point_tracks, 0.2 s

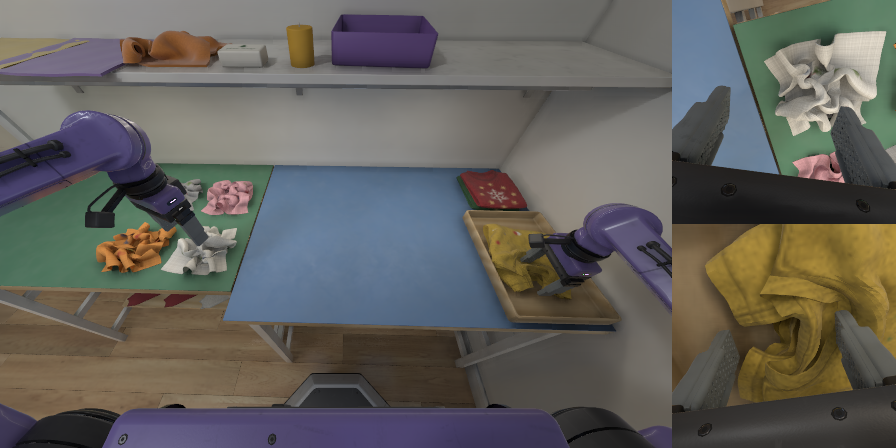R 514 130 573, 0 60 80, 4 -80 60, 80. L -332 15 489, 0 65 76, -91 -32 27, 85. Base. Head 0 50. Camera 556, 0 -64 -77
0: (576.2, 249.9, 0.477)
1: (546.6, 293.1, 0.543)
2: (526.7, 256.3, 0.603)
10: (147.8, 187.5, 0.397)
11: (166.1, 222.1, 0.503)
12: (200.8, 237.7, 0.475)
base: (0.000, 0.000, 0.000)
head: (0.000, 0.873)

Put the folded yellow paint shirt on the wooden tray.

0: (582.4, 245.4, 0.464)
1: (551.4, 290.2, 0.530)
2: (530.5, 252.9, 0.590)
10: (147.8, 187.6, 0.398)
11: (166.1, 222.1, 0.503)
12: (200.8, 237.7, 0.475)
